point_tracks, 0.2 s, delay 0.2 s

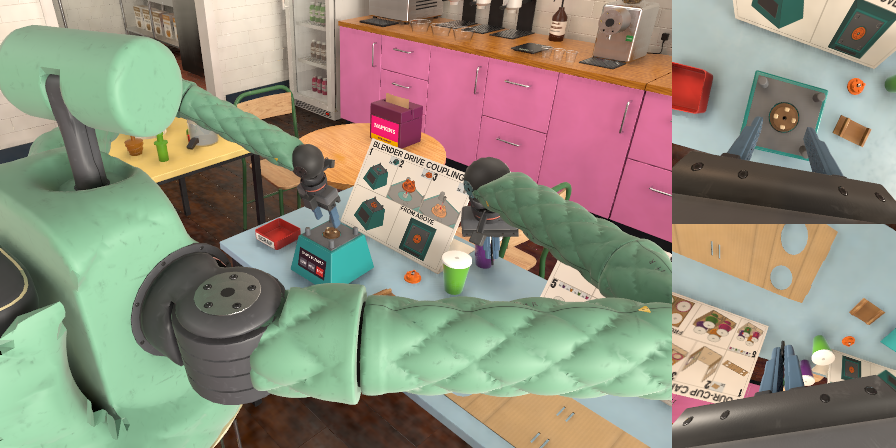R 338 61 1170, 24 69 68, -95 1 32, 4. L -24 -15 1511, 24 69 69, 73 34 -59, 58. Base. Camera 946, -1 -86 -51
0: (488.4, 211.9, 1.088)
1: (496.8, 251.1, 1.166)
2: (485.1, 251.1, 1.173)
10: (315.0, 186.1, 1.428)
11: (336.5, 222.3, 1.488)
12: (316.4, 213.1, 1.534)
base: (0.000, 0.000, 0.000)

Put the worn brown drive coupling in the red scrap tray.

0: (488.4, 211.9, 1.088)
1: (495.7, 251.1, 1.166)
2: (486.1, 251.0, 1.173)
10: (317.1, 192.4, 1.442)
11: (338.3, 228.0, 1.501)
12: (318.1, 218.8, 1.547)
